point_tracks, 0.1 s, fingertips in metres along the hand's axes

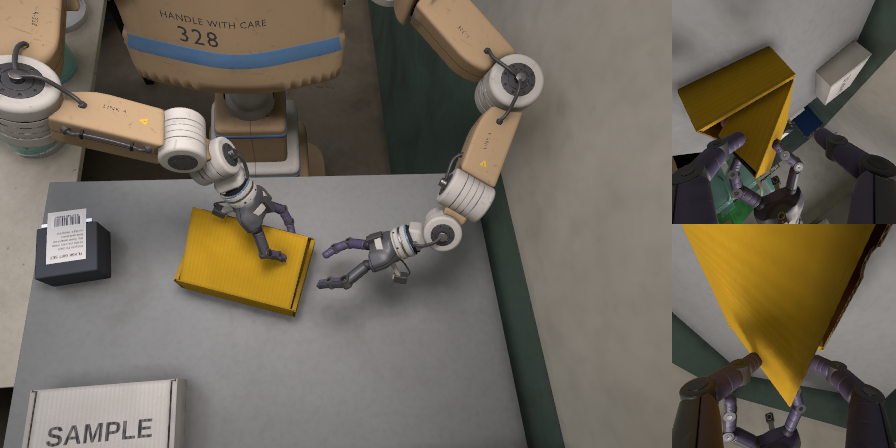R -102 40 849, 42 61 67, 20 -79 58, 48, tips 0 -31 146, 0 34 146. L -18 89 822, -88 34 33, -8 57 -82, 72, tips 0 40 146, 0 -49 146. Base. Camera 960, 10 -35 -93
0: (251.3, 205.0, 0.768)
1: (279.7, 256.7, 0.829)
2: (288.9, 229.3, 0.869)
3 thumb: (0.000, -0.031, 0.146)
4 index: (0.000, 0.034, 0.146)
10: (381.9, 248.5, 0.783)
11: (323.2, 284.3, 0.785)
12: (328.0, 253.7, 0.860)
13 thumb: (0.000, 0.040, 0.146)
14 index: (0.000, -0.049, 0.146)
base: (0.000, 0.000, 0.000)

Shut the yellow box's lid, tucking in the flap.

0: (256.2, 199.4, 0.802)
1: (282.1, 251.5, 0.854)
2: (288.8, 233.0, 0.891)
3 thumb: (0.000, -0.027, 0.145)
4 index: (0.000, 0.027, 0.145)
10: (381.6, 253.4, 0.755)
11: (324.7, 286.3, 0.791)
12: (332.9, 252.4, 0.847)
13 thumb: (0.000, 0.029, 0.146)
14 index: (0.000, -0.048, 0.146)
